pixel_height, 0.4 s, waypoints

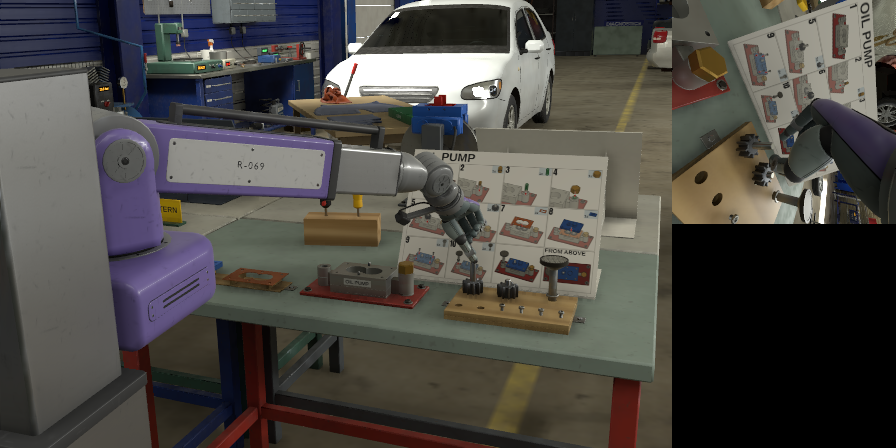R 258 460 1423, 47 88 -6, 14 0 99, 10, tips 15 27 122, 15 68 123, 6 37 87, -8 31 78, -18 32 70. Base. Camera 563, -1 27 96, 100 3 0

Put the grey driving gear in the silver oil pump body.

R471258091500500500494t500505500i500495499m499500500r501500500l501500500 B499500500
